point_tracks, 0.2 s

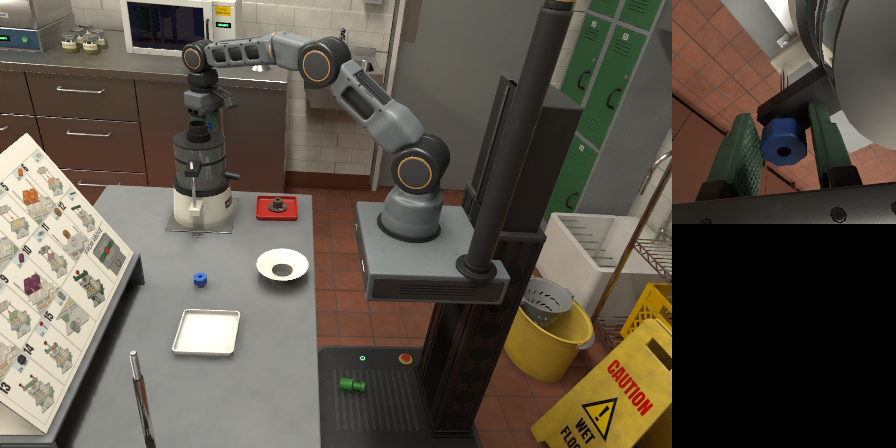R -350 -260 1312, -8 84 54, -41 47 -79, 37. Base. Camera 1555, 9 -84 -54
0: (202.1, 82.2, 1.248)
1: (211.3, 123.2, 1.335)
2: (198.3, 129.8, 1.290)
base: (0.000, 0.000, 0.000)

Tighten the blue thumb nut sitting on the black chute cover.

0: (202.4, 82.2, 1.248)
1: (206.0, 122.5, 1.336)
2: (203.9, 130.5, 1.289)
